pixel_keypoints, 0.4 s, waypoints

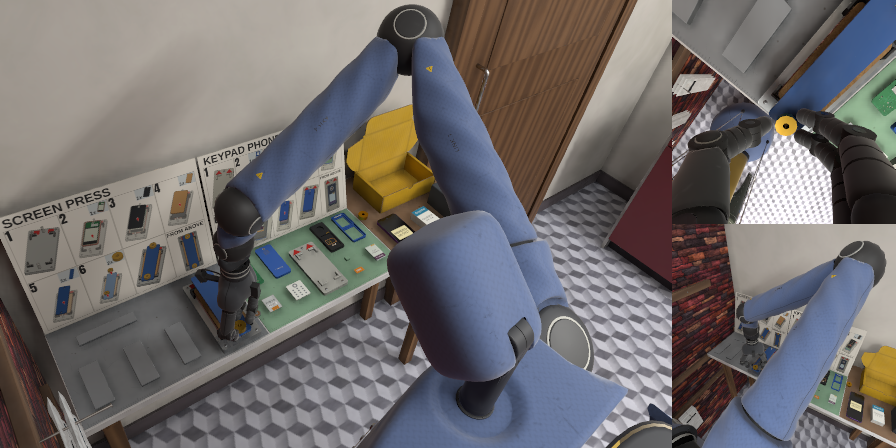R -217 222 1184, -9 72 69, 26 -65 71, 30, tips 0 -28 176, 15 25 178, -15 25 178. Base. Camera 1057, 9 -72 -69

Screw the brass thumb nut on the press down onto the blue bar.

R401596501407658505400637496t500505500i500497500m500497500 B500500500
